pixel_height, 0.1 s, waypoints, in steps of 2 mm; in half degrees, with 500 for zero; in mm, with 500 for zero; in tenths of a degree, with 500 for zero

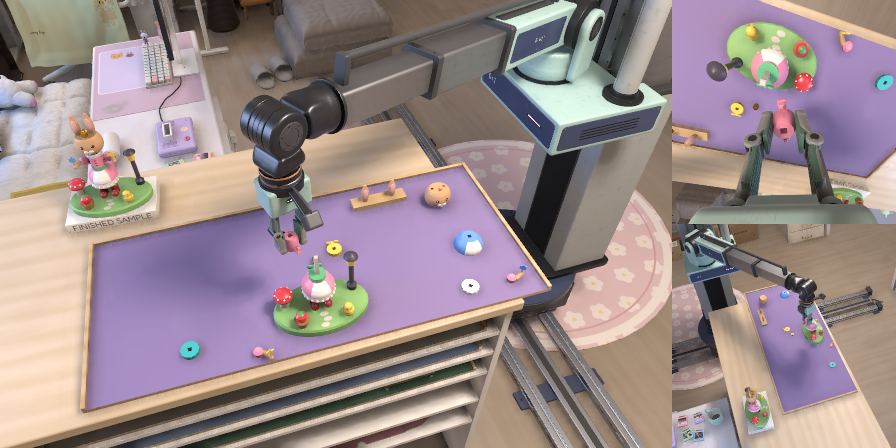R -102 667 626, 0 100 0, -83 0 -55, 26. Base. Camera 1669, -3 71 70, 100 4 0

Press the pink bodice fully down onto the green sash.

R297236509500446500475 B500500500
